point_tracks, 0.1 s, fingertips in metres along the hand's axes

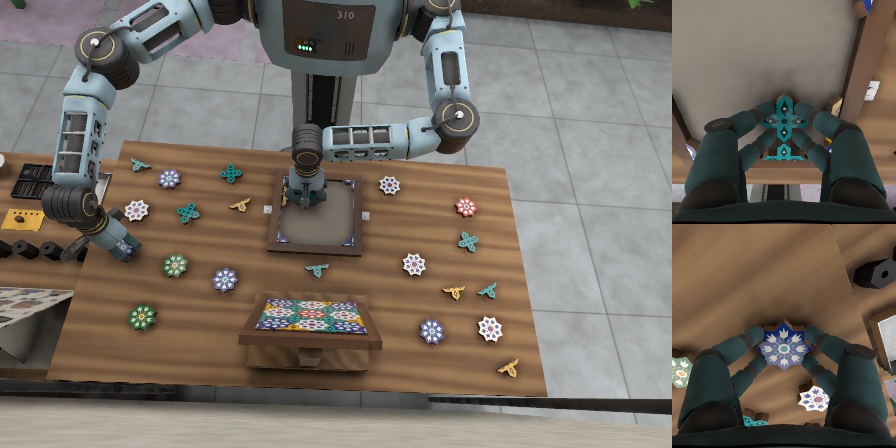R -512 54 901, -8 42 91, -83 -53 18, 39, tips 19 -27 130, 19 28 131, -19 28 131, -19 -27 131. L -78 -73 982, -8 41 91, -100 -6 -6, 20, tips 19 18 131, 19 -17 131, -19 -18 131, -19 18 131. Base. Camera 897, 8 -42 -91
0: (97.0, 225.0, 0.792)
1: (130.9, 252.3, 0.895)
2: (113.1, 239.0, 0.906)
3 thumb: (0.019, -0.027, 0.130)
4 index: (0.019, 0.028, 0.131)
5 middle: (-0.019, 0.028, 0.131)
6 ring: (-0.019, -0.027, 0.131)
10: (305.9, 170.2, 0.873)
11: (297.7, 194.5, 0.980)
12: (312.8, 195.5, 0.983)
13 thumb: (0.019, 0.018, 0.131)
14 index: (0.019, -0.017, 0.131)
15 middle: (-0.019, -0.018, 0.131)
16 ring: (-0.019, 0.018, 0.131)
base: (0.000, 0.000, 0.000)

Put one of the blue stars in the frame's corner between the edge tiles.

0: (97.0, 224.9, 0.792)
1: (128.5, 250.5, 0.896)
2: (115.3, 240.5, 0.904)
3 thumb: (0.019, -0.017, 0.128)
4 index: (0.019, 0.012, 0.127)
5 middle: (-0.019, 0.012, 0.127)
6 ring: (-0.019, -0.012, 0.127)
10: (310.7, 164.8, 0.853)
11: (300.7, 190.3, 0.960)
12: (318.4, 191.2, 0.963)
13 thumb: (0.019, 0.020, 0.131)
14 index: (0.019, -0.021, 0.131)
15 middle: (-0.019, -0.021, 0.131)
16 ring: (-0.019, 0.021, 0.131)
